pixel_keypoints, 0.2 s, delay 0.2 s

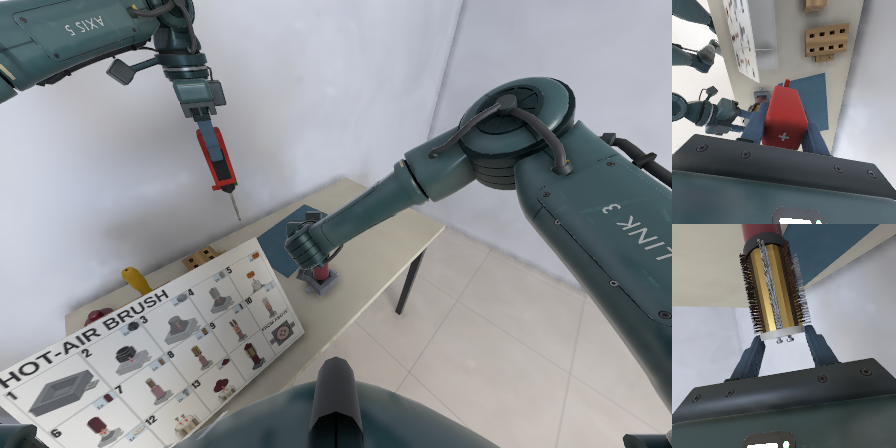R -48 1 585, 0 -18 98, -100 0 0, 56. L -241 -148 443, 0 77 64, -47 -57 67, 42. Base. Head 0 40. Camera 630, 0 -76 -64

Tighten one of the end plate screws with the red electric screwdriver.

R476515499493499500468499500 L414262497430367496428381500 B500500500
